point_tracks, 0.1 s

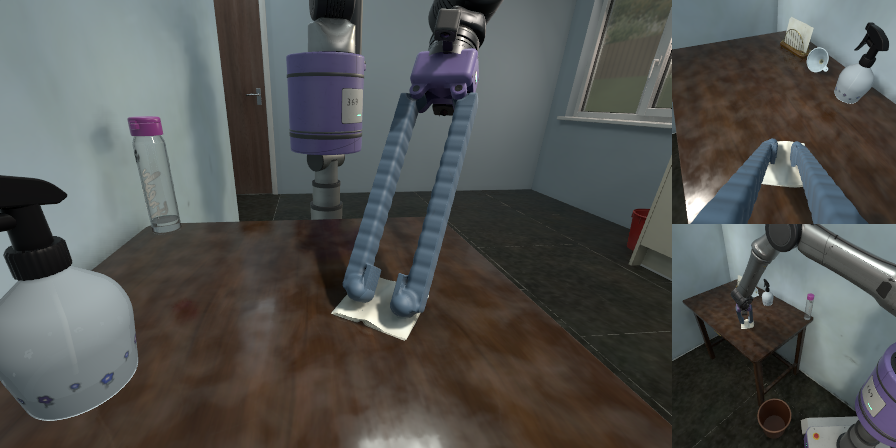R 58 76 372, -30 94 -15, -86 -20 48, 29. Camera 983, 0 -93 -37
0: (410.6, 193.5, 0.390)
1: (403.5, 293.6, 0.360)
2: (365.2, 281.4, 0.384)

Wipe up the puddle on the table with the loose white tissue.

0: (411.1, 198.1, 0.387)
1: (404.4, 299.3, 0.356)
2: (365.4, 286.8, 0.380)
